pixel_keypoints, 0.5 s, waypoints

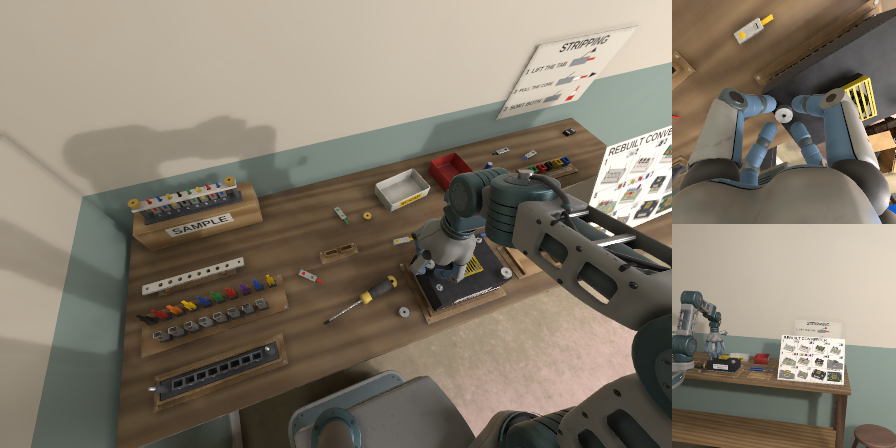R 224 91 634, 0 53 85, 55 71 -45, 36, tips 0 -28 157, 28 0 157, 0 27 157, -27 0 157. Base. Head 70 58. Camera 696, 0 -53 -85

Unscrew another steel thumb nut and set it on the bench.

R610521509586546505599569510t500504500i496500500m500496500r505500500 B500500500 E500500
